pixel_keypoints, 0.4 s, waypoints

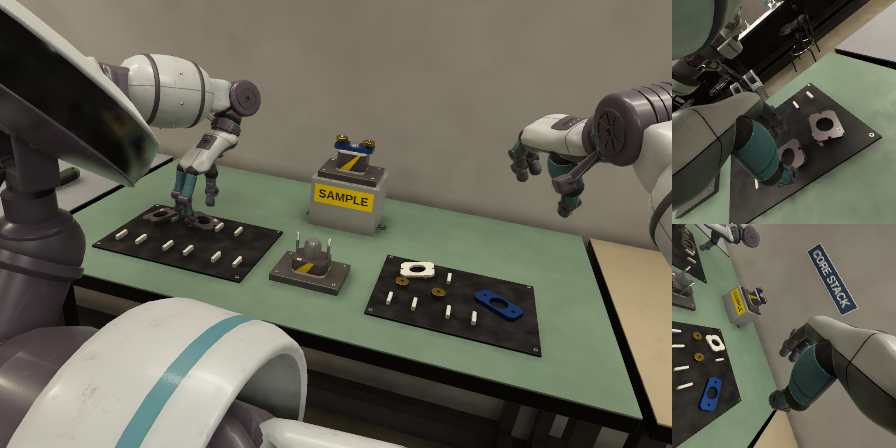R 327 -57 796, 25 55 80, -38 -70 60, 68, tips 21 14 153, 34 102 155, 9 102 155. L -307 -42 1146, -10 90 42, 37 -36 86, 68, tips 21 -15 153, 30 -103 155, 6 -103 155. Base. Camera 1412, 9 -89 -44

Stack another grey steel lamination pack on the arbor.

R715364500727474498690416502t500500500i500500500m500500500 L362414514375478516351499512t500501500i499500500m500500500 B500500500
